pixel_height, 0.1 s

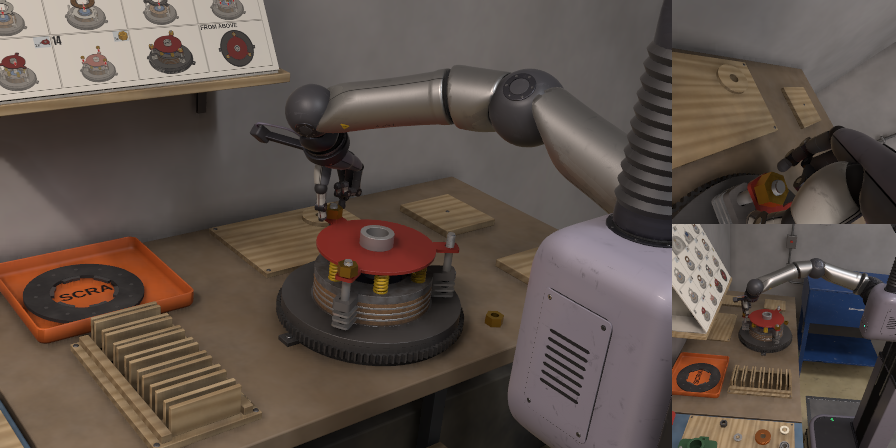R 38 543 1255, 0 100 0, 54 0 84, 27, tips 12 12 104, 13 67 105, 5 36 62, -8 34 55. Base. Camera 676, 3 41 91, 100 -8 0

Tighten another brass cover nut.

R332206133500469500501t499500500i499500500m500500499r500500500 B500500500
